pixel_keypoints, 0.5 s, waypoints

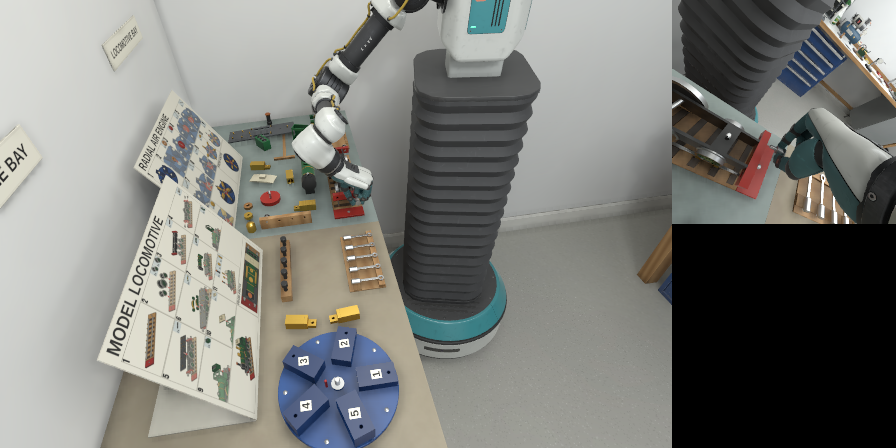R 60 -63 1029, 8 73 68, 99 -13 3, 2, tips 15 34 124, 16 57 126, 7 45 63, -10 42 56, -22 42 51. Base. Camera 1553, -8 -73 -67

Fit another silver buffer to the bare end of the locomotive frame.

R519405506519461507524460507t501507498i501492498m500500500r500500500l501500500
